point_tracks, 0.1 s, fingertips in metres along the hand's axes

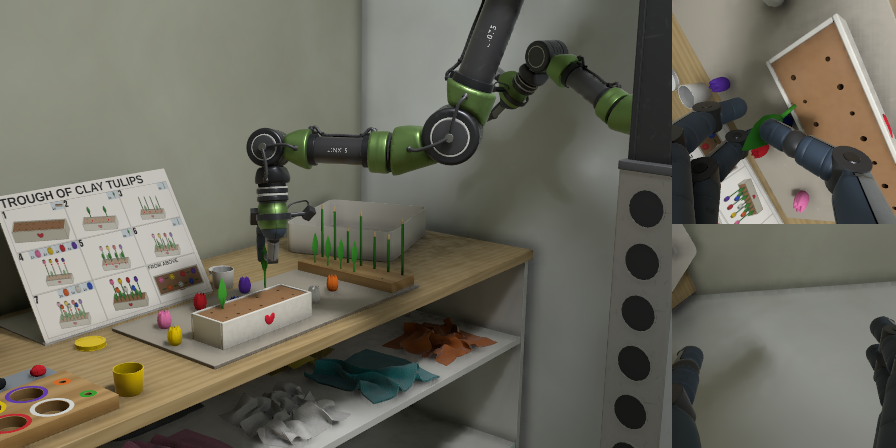R 353 -328 2206, -60 -7 80, -8 -99 -14, 126, tips 0 -75 146, 12 74 147, -12 74 147. L -133 73 1755, -11 76 64, 20 65 -73, 2, tips 0 -9 136, 12 -37 146, -12 -18 149. Base. Camera 611, 0 -97 -23
0: (513.1, 88.9, 2.111)
1: (478.2, 120.9, 2.217)
2: (474.9, 61.8, 2.196)
3 thumb: (0.000, -0.075, 0.146)
4 index: (0.012, 0.074, 0.147)
5 middle: (-0.012, 0.074, 0.147)
10: (271.4, 213.5, 1.678)
11: (268.6, 263.5, 1.747)
12: (267.0, 256.1, 1.763)
13 thumb: (0.000, -0.009, 0.136)
14 index: (0.012, -0.037, 0.146)
15 middle: (-0.012, -0.018, 0.149)
base: (0.000, 0.000, 0.000)

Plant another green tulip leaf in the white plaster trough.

0: (513.1, 88.9, 2.111)
1: (478.2, 120.9, 2.217)
2: (475.0, 61.8, 2.196)
10: (271.6, 215.7, 1.678)
11: (268.3, 265.5, 1.747)
12: (266.8, 258.6, 1.762)
13 thumb: (0.000, -0.015, 0.132)
15 middle: (-0.012, -0.003, 0.144)
